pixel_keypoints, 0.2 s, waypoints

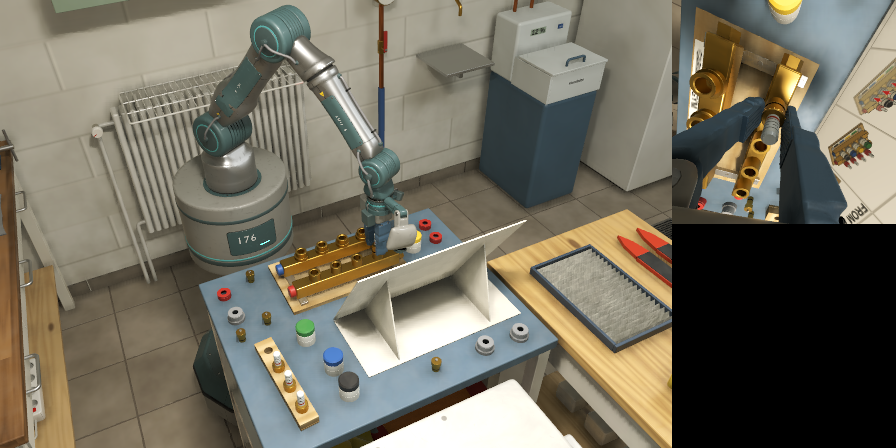R 115 63 1546, 6 78 63, 50 52 -69, 26. Base. Camera 1973, -5 -78 -63

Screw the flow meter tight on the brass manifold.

R540481500539529498541542501 B500500500
